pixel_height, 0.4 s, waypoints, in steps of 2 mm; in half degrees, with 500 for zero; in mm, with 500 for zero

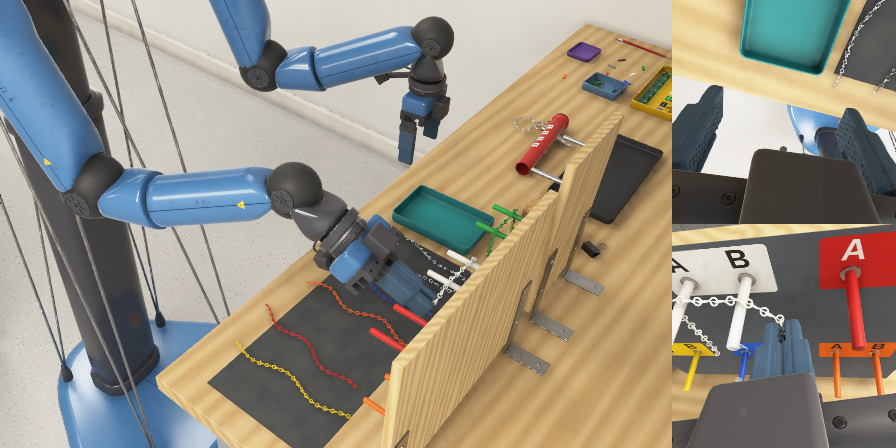R 134 675 611, 77 47 -42, -48 0 -88, 5. L 185 780 1120, 0 100 0, -54 0 -84, 94. Camera 1797, 2 66 75, 100 -3 0

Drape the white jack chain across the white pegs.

R422308553500500500495
